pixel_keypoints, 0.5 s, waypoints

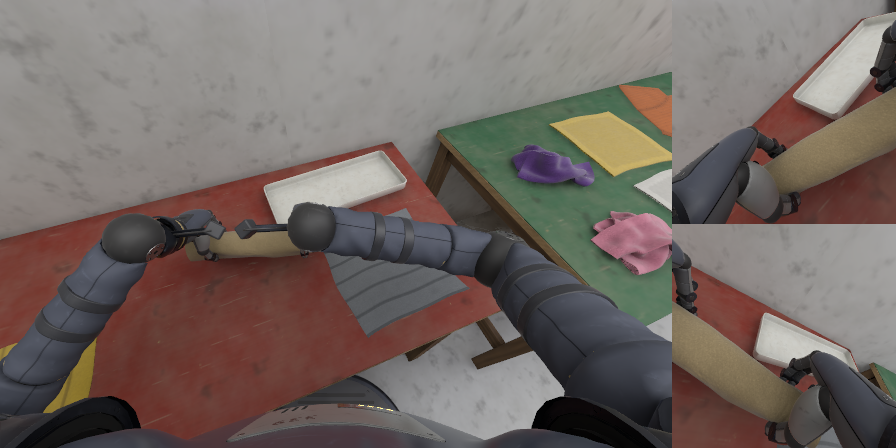R -73 35 612, -7 59 81, -9 -81 58, 45, tips 14 11 124, 24 71 125, 6 71 125, -10 43 56, -22 42 51. L -267 47 605, 7 58 81, 9 81 -58, 49, tips 14 -18 124, 22 -85 129, 7 -77 126, -10 -43 56, -22 -42 51. Base. Head 0 54. Camera 1407, 0 -58 -81

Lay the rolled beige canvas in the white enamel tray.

R494450548493515548490490532t502526496i499488497m499487496r500500500l500500500 L386471524408535529408506513t503480496i500496499m499519495r500500500l500500501 B500500500 E499500
